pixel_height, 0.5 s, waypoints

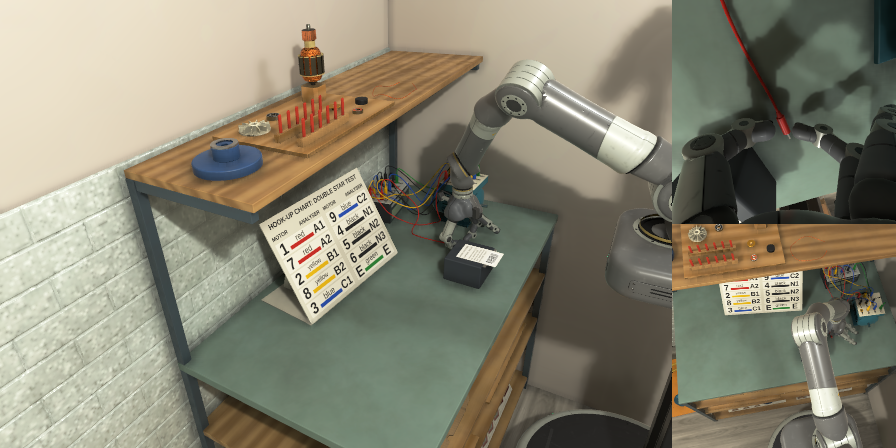R 348 891 1401, 5 100 2, 84 -5 53, 20, tips 0 -23 158, 30 122 160, 0 21 160, -30 124 158. Base. Camera 910, -3 49 87, 100 6 0

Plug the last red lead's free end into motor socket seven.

R460246003500500500501t500500500i500503497m500501500r500500500 B500500500
